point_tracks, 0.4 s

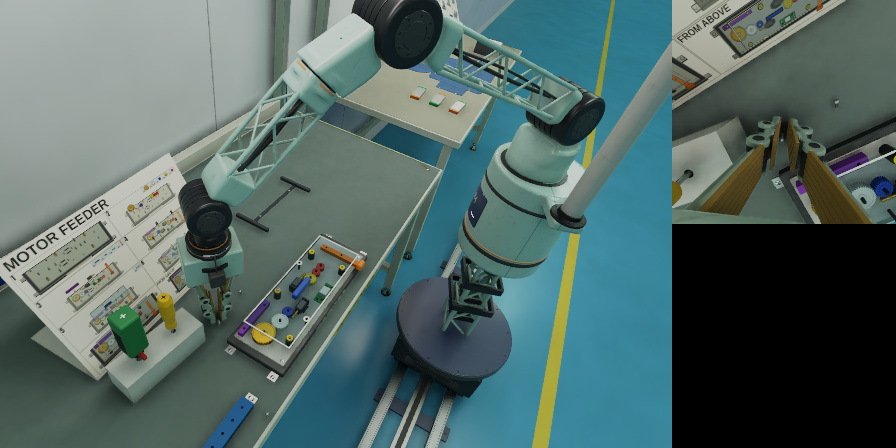R -290 214 1014, -13 72 68, 89 -21 40, 12. Base. Camera 1705, 13 -72 -68
0: (212.4, 279.7, 0.932)
1: (209.2, 312.7, 1.008)
2: (222.4, 308.8, 1.020)
base: (0.000, 0.000, 0.000)

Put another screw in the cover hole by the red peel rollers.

0: (212.0, 276.2, 0.922)
1: (206.7, 310.4, 0.995)
2: (224.3, 305.3, 1.012)
